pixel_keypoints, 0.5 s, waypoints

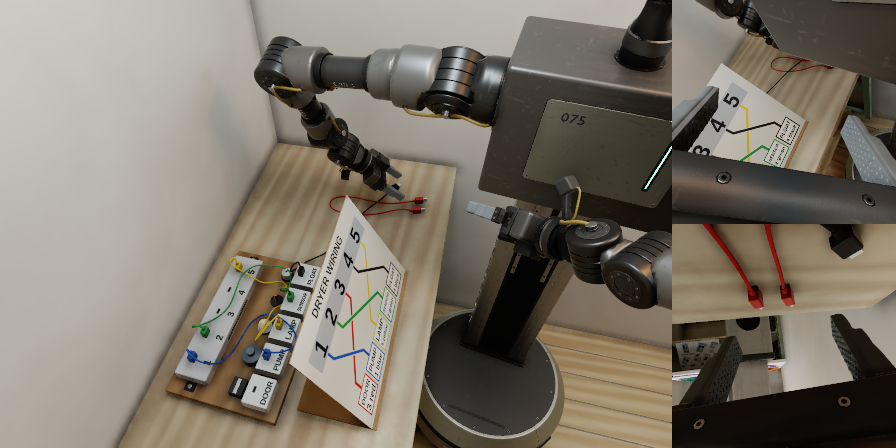R 180 -112 1353, 77 43 48, 0 -75 67, 80. L 297 -12 863, -39 -25 89, 85 28 45, 110. Base. Camera 1058, -6 -64 -77

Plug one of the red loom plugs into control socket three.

R539426514572459525569437504 L710516500682504500634474500 B500500500
